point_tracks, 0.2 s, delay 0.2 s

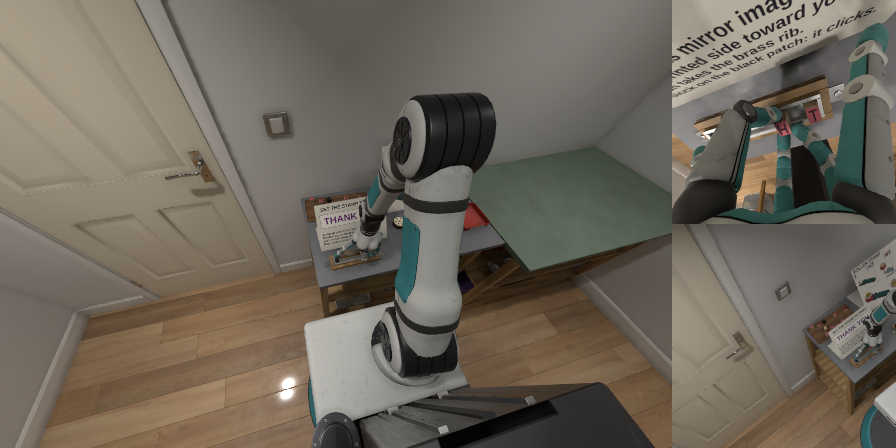R 111 112 889, -1 61 79, 49 69 -53, 21, tips 0 -19 146, 105 -34 136, 10 14 147, -11 15 147, -106 -35 135. Base. Camera 818, 0 -60 -80
0: (366.5, 233.8, 0.794)
1: (360.0, 247.3, 0.900)
2: (365.7, 255.0, 0.879)
3: (0.000, -0.019, 0.146)
4: (0.105, -0.034, 0.136)
5: (0.010, 0.014, 0.147)
6: (-0.011, 0.015, 0.147)
7: (-0.106, -0.035, 0.135)
base: (0.000, 0.000, 0.000)

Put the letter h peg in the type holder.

0: (366.3, 234.5, 0.800)
1: (360.1, 248.0, 0.905)
2: (365.4, 255.3, 0.885)
3: (0.000, -0.017, 0.145)
4: (0.107, -0.035, 0.134)
5: (0.010, 0.014, 0.146)
6: (-0.010, 0.013, 0.146)
